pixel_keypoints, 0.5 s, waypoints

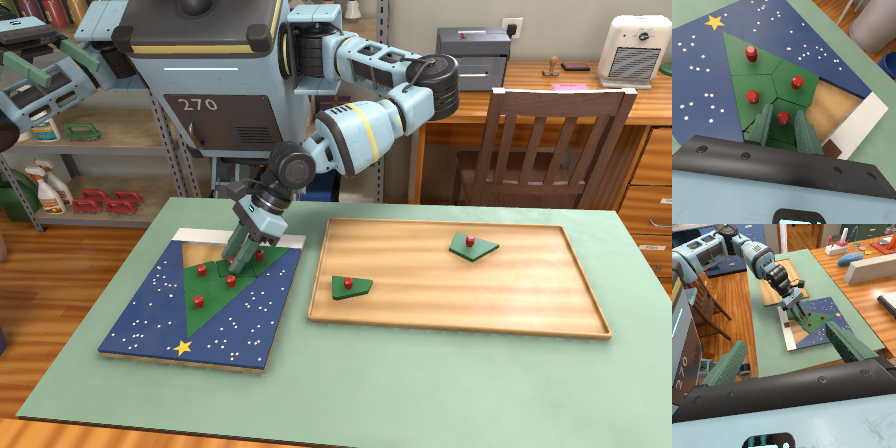R -465 -266 789, 84 53 8, -23 49 -84, 110. L -191 66 837, -54 81 21, -50 -51 70, 32. Base. Camera 593, -4 -79 -61

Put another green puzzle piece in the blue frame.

R172212500 L428455482390526481399550481 B500500500
